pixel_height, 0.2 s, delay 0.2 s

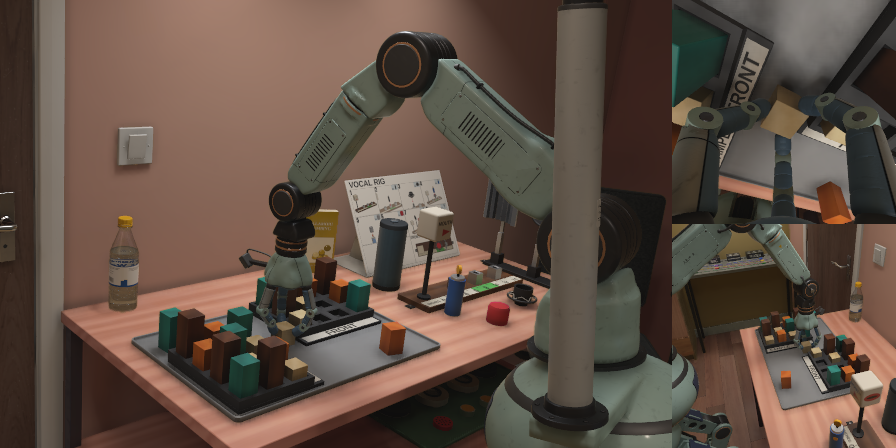R -37 602 1340, 0 100 0, 76 0 65, 33, tips 0 -22 145, 22 11 146, -23 12 146. Base. Camera 646, 3 28 96, 99 -11 0

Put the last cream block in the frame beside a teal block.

R290297099500499500485t500510496i484492492m516492492 B500500500
